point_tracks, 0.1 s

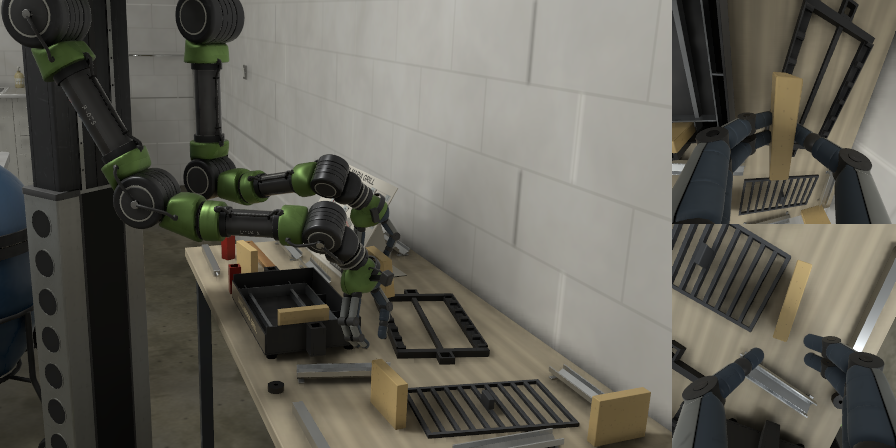R 67 214 1459, 17 98 7, -70 17 -69, 43, tips 0 -31 145, 12 30 147, -12 30 147. L 100 78 1764, 22 91 35, 92 -31 24, 16, tips 0 15 142, 12 -19 146, -12 -19 146. Base. Camera 728, 2 -96 -26
0: (359.6, 273.4, 1.450)
1: (381.0, 330.3, 1.481)
2: (358.7, 339.4, 1.437)
3: (0.000, -0.031, 0.145)
4: (0.012, 0.030, 0.147)
5: (-0.012, 0.030, 0.147)
10: (367.9, 209.0, 1.722)
11: (385.5, 254.2, 1.768)
12: (371.3, 259.2, 1.760)
13: (0.000, 0.015, 0.142)
14: (0.012, -0.019, 0.146)
15: (-0.012, -0.019, 0.146)
base: (0.000, 0.000, 0.000)

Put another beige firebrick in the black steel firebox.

0: (374.3, 281.2, 1.426)
1: (395.6, 340.9, 1.448)
2: (368.3, 348.0, 1.414)
3: (0.000, -0.030, 0.145)
5: (-0.012, 0.029, 0.147)
10: (342.8, 208.5, 1.687)
11: (358.3, 255.8, 1.731)
12: (349.7, 258.7, 1.726)
13: (0.000, -0.009, 0.131)
14: (0.012, 0.008, 0.133)
15: (-0.012, 0.008, 0.133)
